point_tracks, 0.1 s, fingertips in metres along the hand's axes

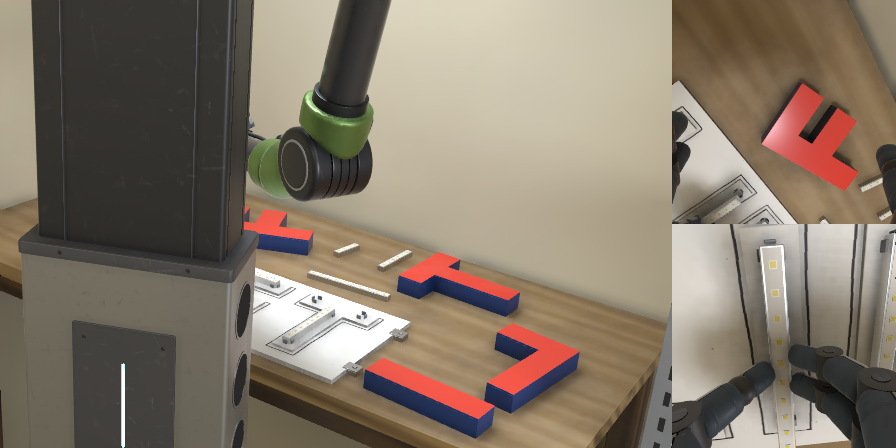R -275 54 1808, -5 95 32, 85 21 -48, 8, tips 0 -15 145, 12 11 146, -12 10 147. L -236 -183 1974, 0 86 51, 95 -16 28, 126, tips 0 75 145, 12 -74 147, -12 -74 147. Base. Camera 796, 7 -92 -38
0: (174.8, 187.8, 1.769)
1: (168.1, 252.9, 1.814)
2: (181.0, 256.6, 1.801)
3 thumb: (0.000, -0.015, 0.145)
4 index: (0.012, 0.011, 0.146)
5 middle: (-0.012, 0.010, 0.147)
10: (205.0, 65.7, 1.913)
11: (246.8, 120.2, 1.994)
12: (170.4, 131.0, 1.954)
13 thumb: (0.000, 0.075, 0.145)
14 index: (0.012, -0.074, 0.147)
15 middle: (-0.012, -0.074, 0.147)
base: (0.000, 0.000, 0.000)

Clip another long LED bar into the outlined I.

0: (175.2, 189.2, 1.771)
1: (170.5, 254.8, 1.814)
2: (179.6, 257.4, 1.804)
3 thumb: (0.000, 0.001, 0.139)
4 index: (0.012, -0.001, 0.141)
5 middle: (-0.012, -0.004, 0.140)
10: (204.9, 65.7, 1.913)
11: (246.8, 120.2, 1.995)
12: (170.3, 131.0, 1.954)
